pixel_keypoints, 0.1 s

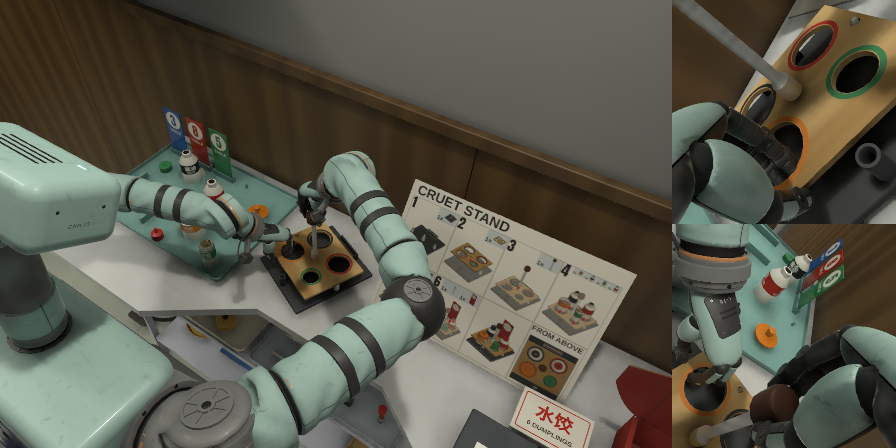R -47 -14 1082, 1 68 73, -65 -55 52, 23, tips 12 22 104, 18 57 106, 3 58 105. L -127 75 1181, 0 67 74, -86 38 -35, 9, tips 13 -28 104, 17 -49 105, 3 -50 105. Base. Camera 1765, 0 -68 -74

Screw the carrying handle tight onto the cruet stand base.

R475424500478496503475481499t501510498i499491498m500496499 L439494500440550502447545499t501484494i500512495m500504499 B500500500
